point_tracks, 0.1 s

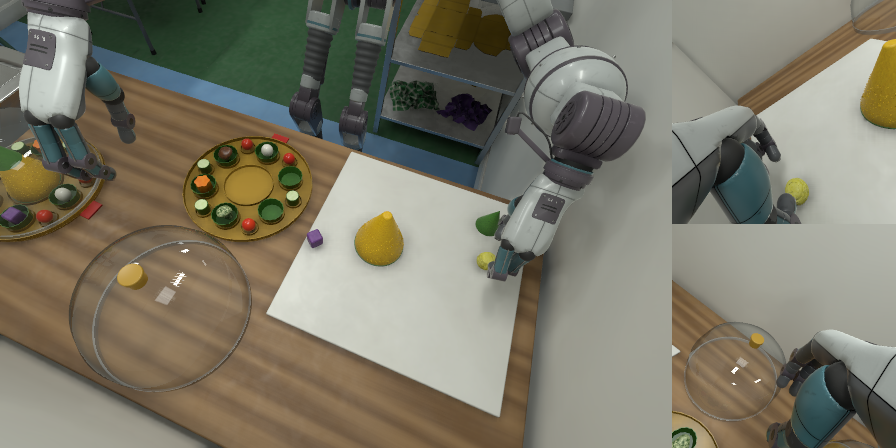R -326 -108 498, -3 50 87, -27 83 -49, 48, tips 21 24 153, 34 92 155, 9 92 154. L 295 54 630, -3 49 87, 40 -79 46, 29, tips 24 -24 134, 24 -93 135, 9 -54 93. Base. Camera 624, 3 -50 -87
0: (54.5, 77.0, 0.394)
1: (123.9, 132.4, 0.514)
2: (96.4, 166.5, 0.481)
3: (0.021, 0.024, 0.153)
4: (0.034, 0.092, 0.155)
5: (0.009, 0.092, 0.154)
10: (529.7, 219.9, 0.526)
11: (497.6, 241.5, 0.642)
12: (492.7, 263.8, 0.619)
13: (0.024, -0.024, 0.134)
14: (0.024, -0.093, 0.135)
15: (0.009, -0.054, 0.093)
base: (0.000, 0.000, 0.000)

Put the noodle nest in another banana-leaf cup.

0: (54.2, 76.9, 0.394)
1: (123.7, 132.2, 0.514)
2: (96.1, 166.3, 0.481)
3: (0.022, 0.024, 0.153)
4: (0.034, 0.092, 0.154)
5: (0.009, 0.092, 0.155)
10: (523.5, 226.9, 0.545)
11: (493.8, 246.8, 0.661)
12: (488.9, 268.6, 0.638)
